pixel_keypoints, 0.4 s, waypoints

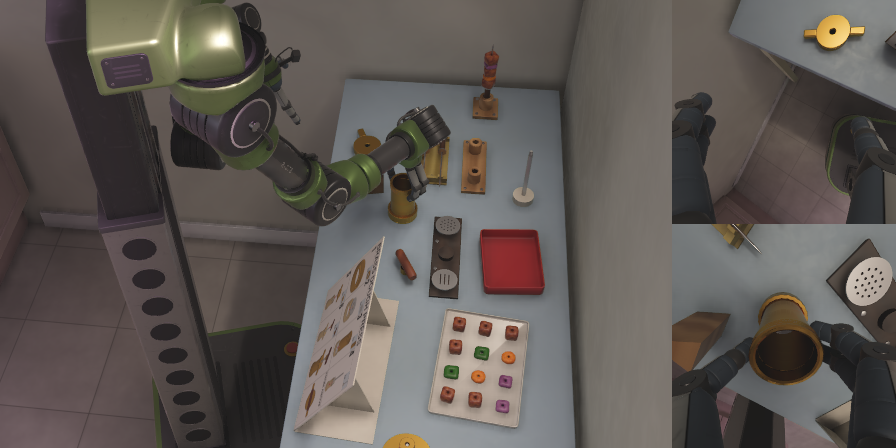R 155 -87 2108, 5 67 74, 66 54 -53, 47, tips 0 -32 145, 12 31 146, -12 33 146. L -114 -310 2157, 34 27 90, 27 89 -37, 126, tips 0 75 145, 12 -74 147, -12 -74 147. Base. Camera 2409, -3 -64 -76

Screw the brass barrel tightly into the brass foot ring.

R568387501568432501564455501t500532489i500473492m500471491 L430270500 B500500500
